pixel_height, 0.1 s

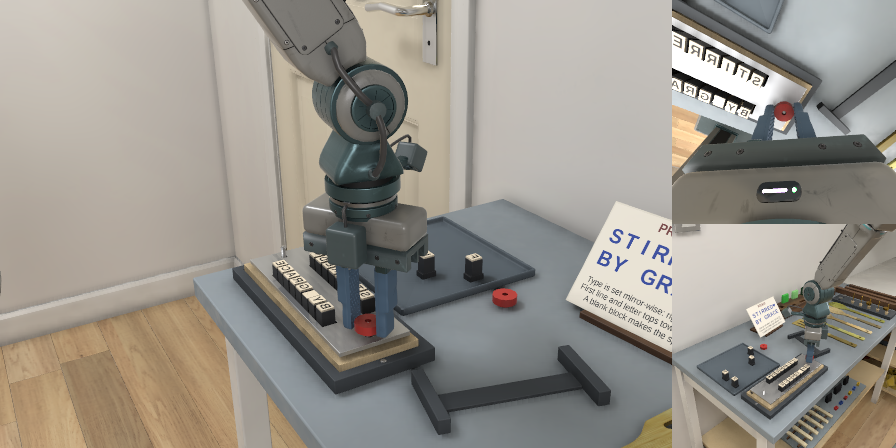R 13 390 669, 0 100 1, 86 0 -51, 27. Base. Camera 440, -2 39 92, 100 5 0

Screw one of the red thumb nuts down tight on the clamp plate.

R366321047499560502474 B500500500
